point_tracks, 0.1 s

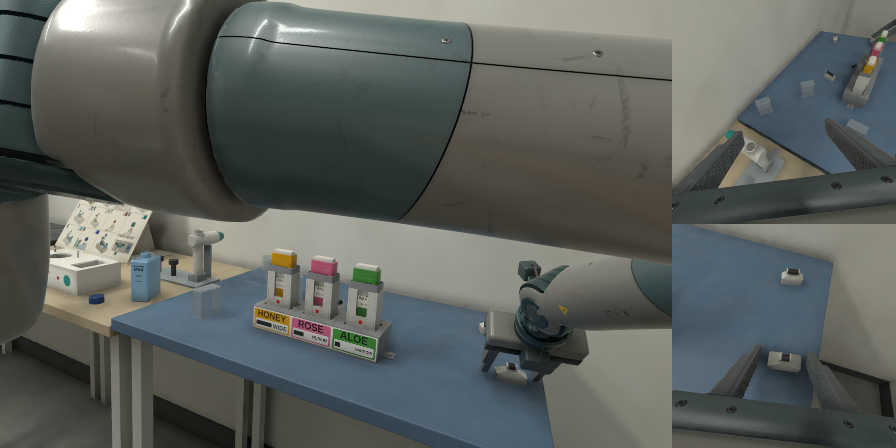R 311 256 659, 13 62 77, 96 10 -25, 72. L -423 -80 1005, 70 66 27, 23 15 -96, 128. Base. Camera 1130, 7 -99 -14
0: (527.8, 341.4, 0.567)
1: (482.0, 361.8, 0.670)
2: (537.9, 372.1, 0.648)
10: (142.0, 162.1, 0.972)
11: (174.1, 195.6, 0.934)
12: (183.5, 191.5, 1.076)
base: (0.000, 0.000, 0.000)

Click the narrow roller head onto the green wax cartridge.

0: (527.2, 342.7, 0.569)
1: (481.8, 362.9, 0.672)
2: (537.6, 373.1, 0.649)
10: (141.6, 162.0, 0.971)
11: (173.8, 195.4, 0.933)
12: (183.2, 191.4, 1.075)
